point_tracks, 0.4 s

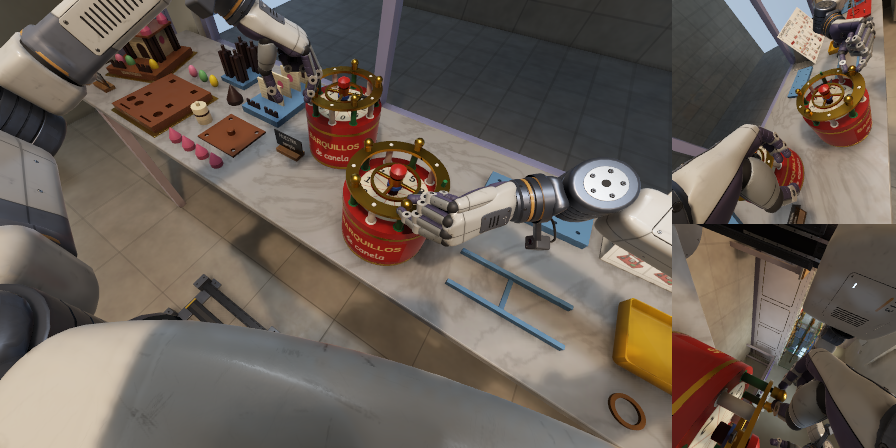R 119 -28 426, -72 -34 61, -64 66 -39, 7, tips 15 31 124, 16 61 126, 6 45 63, -10 42 56, -22 42 51. L -80 -240 487, 0 55 84, -98 15 -9, 37, tips 15 -21 124, 24 -73 126, 6 -73 125, -10 -40 66, -21 -39 59. Camera 549, 0 -54 -84
0: (487.9, 232.4, 0.353)
1: (412.9, 200.4, 0.431)
2: (404.0, 211.0, 0.421)
3: (0.015, 0.031, 0.124)
4: (0.016, 0.061, 0.126)
5: (0.006, 0.045, 0.063)
6: (-0.010, 0.042, 0.056)
7: (-0.022, 0.042, 0.051)
10: (280.2, 14.9, 0.386)
11: (276.2, 94.8, 0.484)
12: (306.9, 91.7, 0.489)
13: (0.015, -0.021, 0.124)
14: (0.024, -0.073, 0.126)
15: (0.006, -0.073, 0.125)
16: (-0.010, -0.040, 0.066)
17: (-0.021, -0.039, 0.059)

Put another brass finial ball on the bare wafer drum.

0: (490.5, 230.1, 0.347)
1: (415.0, 196.8, 0.427)
2: (403.8, 210.0, 0.413)
3: (0.015, 0.027, 0.124)
4: (0.015, 0.065, 0.125)
5: (0.006, 0.045, 0.065)
6: (-0.010, 0.041, 0.058)
7: (-0.021, 0.041, 0.051)
10: (280.2, 14.8, 0.386)
11: (276.3, 94.8, 0.484)
12: (306.9, 91.7, 0.489)
14: (0.024, -0.072, 0.126)
